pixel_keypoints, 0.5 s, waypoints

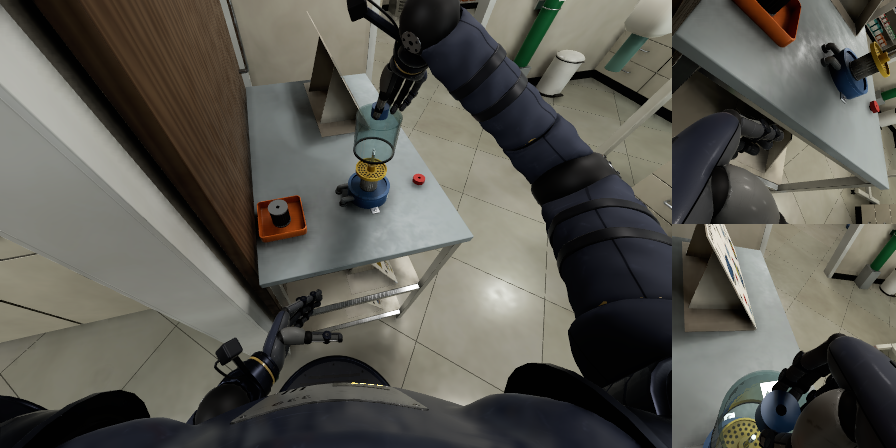R 98 -255 537, -24 47 85, 38 -76 53, 29, tips 15 22 124, 21 66 126, 4 66 126, -13 59 122, -27 61 109. L -21 184 502, 93 -17 33, 37 42 -83, 96, tips 15 12 123, 21 -106 124, 4 -106 125, -13 -107 122, -28 -104 102. Camera 572, 0 -57 -82

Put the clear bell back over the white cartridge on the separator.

R561299634537375619541362601t501518496i499489497m500493498r500500500 L429661500
